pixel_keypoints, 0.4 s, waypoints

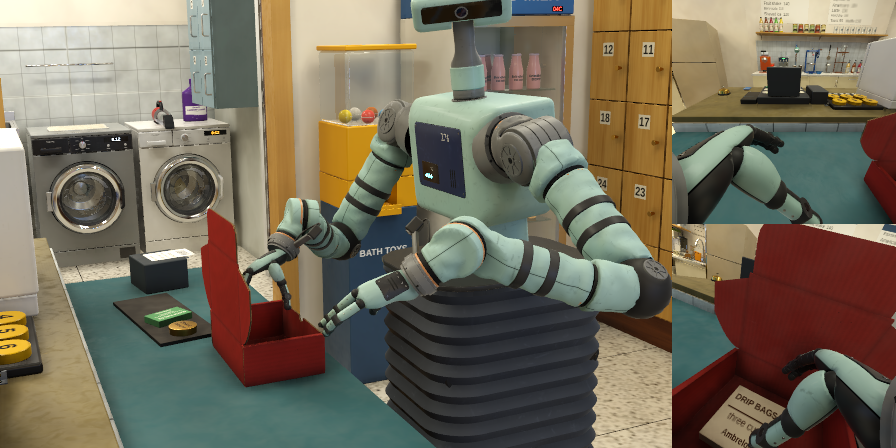R -134 155 1579, 12 95 -28, -94 2 -34, 75, tips 13 -5 104, 18 82 105, 4 83 105. L 22 141 1265, -45 59 67, 75 -16 65, 81, tips 13 10 103, 18 -89 104, 3 -90 105. Base. Camera 588, -2 -98 -21

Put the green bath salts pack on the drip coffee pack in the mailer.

R410490589428573577385570596t500503500i500498500m500496500 L553572500537627500488649500t500500500i500500500m500500500 B500500500
